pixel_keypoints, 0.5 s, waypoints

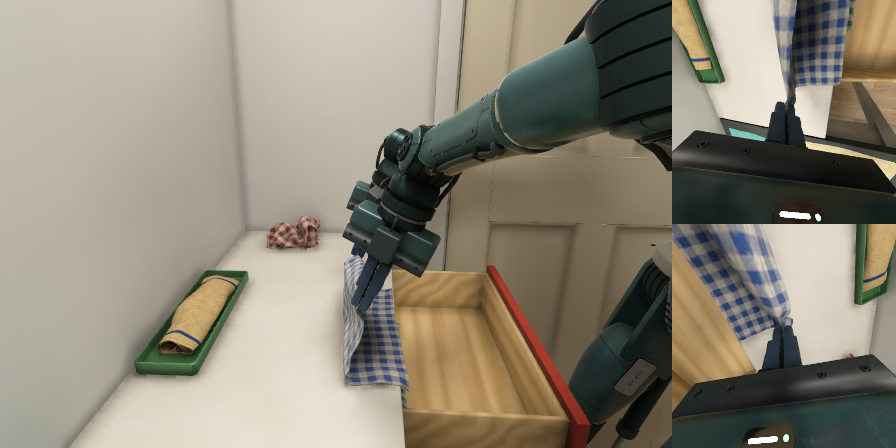R 45 49 866, -37 86 34, -92 -39 -1, 2. L 37 100 610, -36 87 34, 86 45 -23, 2. Base. Camera 1208, 0 -95 -32

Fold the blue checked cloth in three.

R563466502539550502532545502 L591519505559636506547626504 B499500500
